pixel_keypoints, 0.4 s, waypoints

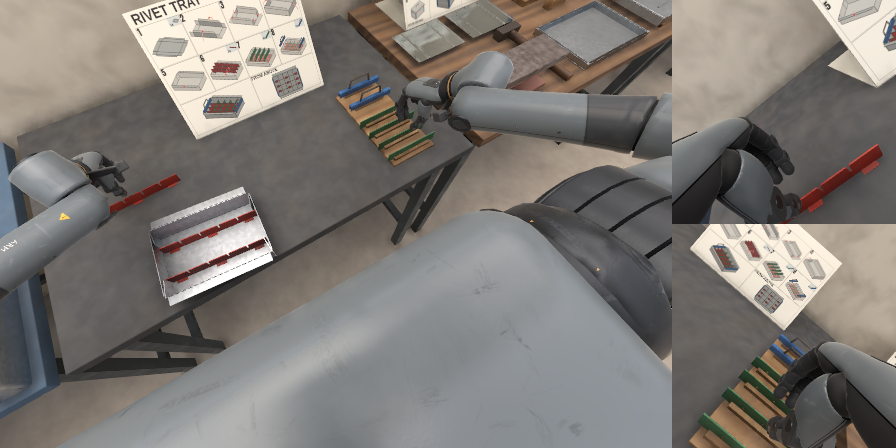R 182 -259 727, -6 36 93, -60 -76 26, 20, tips 17 29 123, 25 65 125, 6 65 125, -13 40 67. L -505 -90 677, -4 37 93, 56 78 -29, 21, tips 16 -28 123, 25 -65 125, 6 -65 125, -13 -40 67. Base. Camera 1457, 0 -42 -91

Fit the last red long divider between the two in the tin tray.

R599300520586362519577349516t500500500i500500500m500500500r500500500 L243396501285449502281433499t500500501i500501500m500500500r500500500 B500500500
